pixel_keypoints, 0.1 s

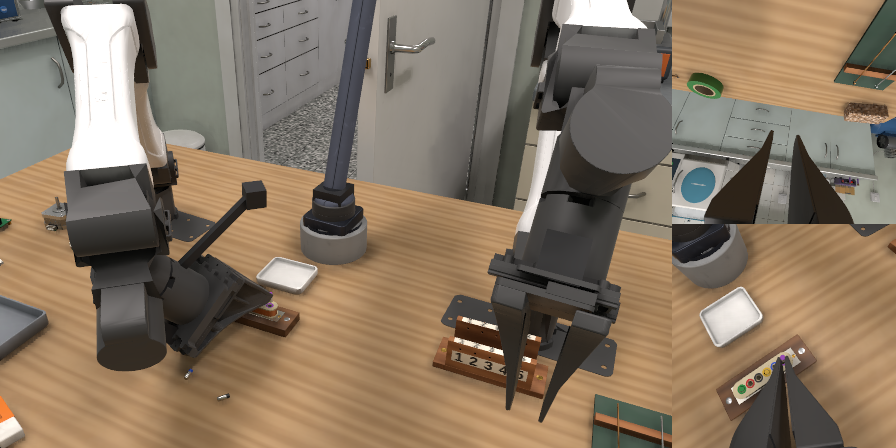R -87 84 673, 50 45 74, 66 36 -66, 4. L 146 134 428, -32 94 -13, 88 24 -41, 21. Camera 457, 0 -87 -50

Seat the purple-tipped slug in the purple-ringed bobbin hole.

R358543501422598500431608504 L731539500717777500663747500
